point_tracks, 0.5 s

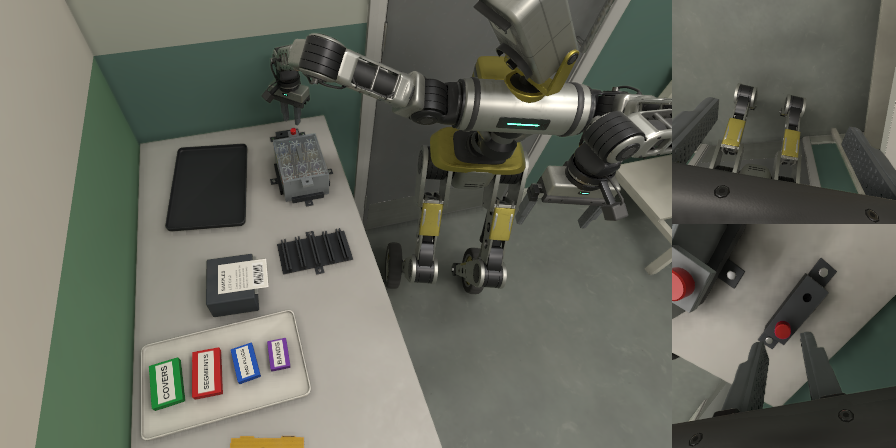R -138 -330 1288, -1 58 81, -90 -36 25, 30. L 416 -10 791, -1 58 82, -100 -6 3, 110. Base. Camera 934, 1 -58 -81
0: (287.7, 84.8, 1.190)
1: (298.0, 119.9, 1.282)
2: (284.1, 115.2, 1.294)
10: (583.0, 175.9, 0.694)
11: (517.3, 215.7, 0.793)
12: (585.7, 220.0, 0.790)
base: (0.000, 0.000, 0.000)

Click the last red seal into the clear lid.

0: (288.4, 89.6, 1.202)
1: (298.5, 124.0, 1.294)
2: (284.7, 119.2, 1.306)
10: (582.9, 176.0, 0.694)
11: (517.3, 215.8, 0.793)
12: (585.7, 220.1, 0.790)
